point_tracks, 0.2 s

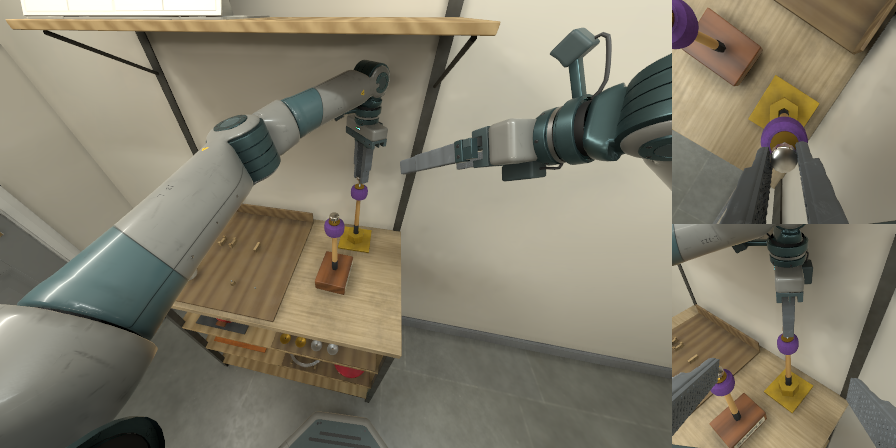R 189 -112 419, -38 -6 92, 92 -15 37, 128. L 79 -149 700, -1 73 69, -49 -60 63, 25. Base. Camera 1510, 0 -72 -69
0: (505.0, 147.3, 0.308)
1: (404.0, 165.6, 0.392)
2: (463.8, 161.4, 0.446)
10: (363.8, 137.4, 0.618)
11: (356.2, 172.0, 0.714)
12: (364.2, 178.8, 0.686)
base: (0.000, 0.000, 0.000)

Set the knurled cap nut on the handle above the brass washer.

0: (505.0, 147.4, 0.308)
1: (404.0, 165.7, 0.392)
2: (463.9, 161.4, 0.446)
10: (363.4, 139.9, 0.622)
11: (356.6, 174.7, 0.716)
12: (363.0, 180.1, 0.694)
